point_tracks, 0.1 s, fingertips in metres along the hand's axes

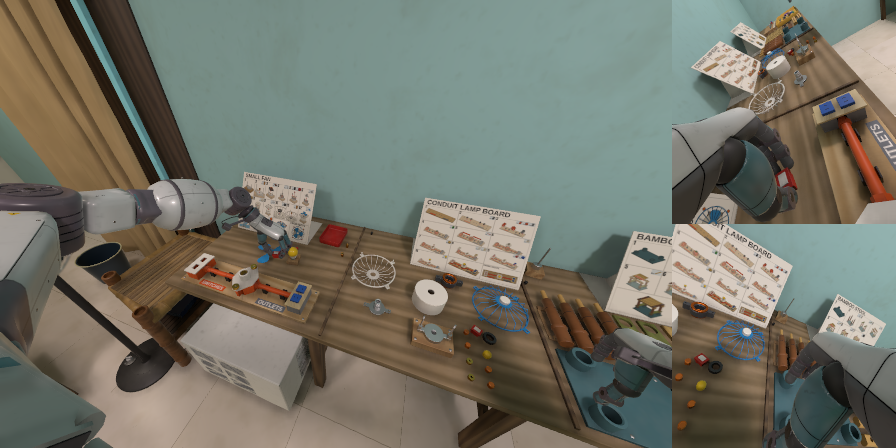R 551 312 464, 0 80 60, 64 -46 62, 50, tips 22 10 153, 22 106 154, 9 54 93. L -242 114 904, -1 79 61, -100 -5 5, 24, tips 22 -36 153, 34 -81 154, 9 -81 154. Base. Camera 1551, 0 -80 -60
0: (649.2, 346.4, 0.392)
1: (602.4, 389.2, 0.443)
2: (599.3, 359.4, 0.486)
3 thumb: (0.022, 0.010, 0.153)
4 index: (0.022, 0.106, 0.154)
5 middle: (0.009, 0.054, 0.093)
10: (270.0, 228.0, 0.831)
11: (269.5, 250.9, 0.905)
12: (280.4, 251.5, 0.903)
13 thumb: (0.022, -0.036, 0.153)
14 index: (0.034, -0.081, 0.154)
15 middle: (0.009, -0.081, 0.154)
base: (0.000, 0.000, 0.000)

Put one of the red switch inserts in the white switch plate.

0: (648.9, 346.0, 0.393)
1: (602.2, 388.8, 0.443)
2: (599.1, 359.2, 0.486)
10: (258.3, 226.2, 0.828)
11: (260.6, 249.9, 0.900)
12: (268.2, 249.5, 0.902)
13 thumb: (0.023, -0.053, 0.148)
14 index: (0.033, -0.071, 0.151)
15 middle: (0.008, -0.072, 0.150)
